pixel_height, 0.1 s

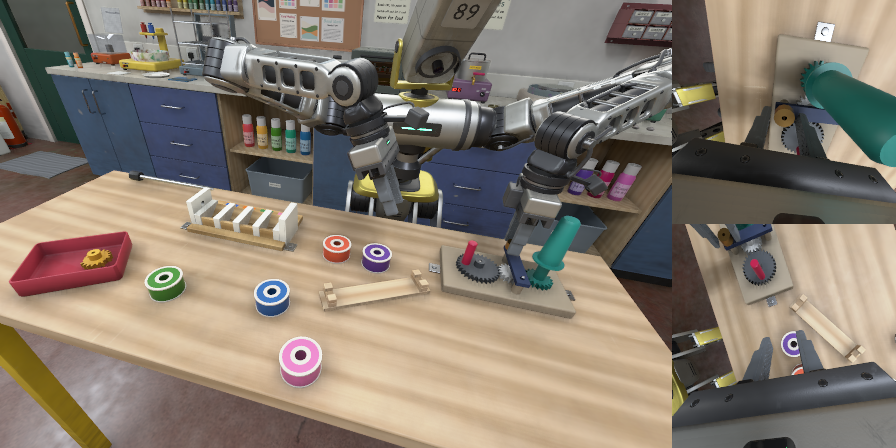R 116 268 473, 41 90 -16, -36 0 -93, 34. L 361 342 468, 0 100 0, -34 0 -94, 35. Base. Camera 411, 3 56 83, 100 -5 0

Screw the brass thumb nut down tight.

R392202143500500500500 L512242069500480500500
